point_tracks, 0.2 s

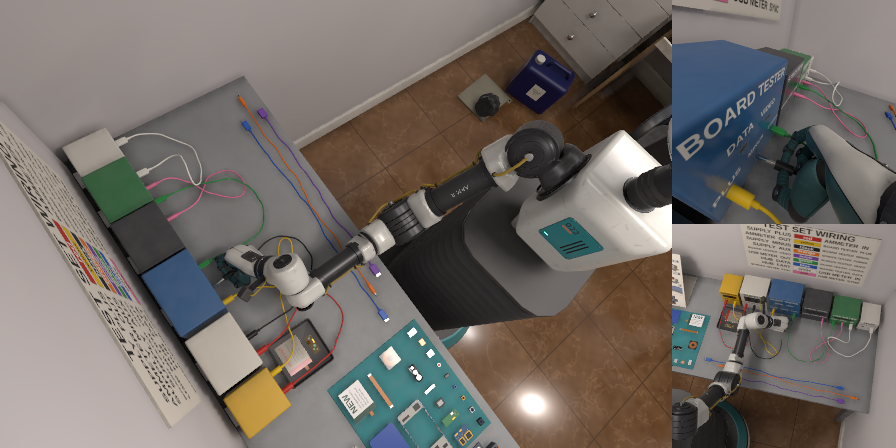R -274 133 1069, -49 51 71, -63 -77 11, 2, tips 18 35 105, 21 58 107, 7 46 63, -10 43 56, -22 42 51. Base. Camera 1118, 18 -29 -94
0: (242.6, 253.8, 0.984)
1: (229.6, 278.6, 1.068)
2: (224.4, 271.9, 1.070)
3: (0.018, 0.035, 0.105)
4: (0.021, 0.058, 0.107)
5: (0.007, 0.046, 0.063)
6: (-0.010, 0.043, 0.056)
7: (-0.022, 0.042, 0.051)
base: (0.000, 0.000, 0.000)

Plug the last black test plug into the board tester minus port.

0: (240.5, 255.0, 0.981)
1: (227.4, 279.5, 1.065)
2: (222.6, 273.4, 1.068)
3: (0.019, 0.041, 0.103)
4: (0.020, 0.051, 0.103)
5: (0.007, 0.046, 0.062)
7: (-0.021, 0.042, 0.050)
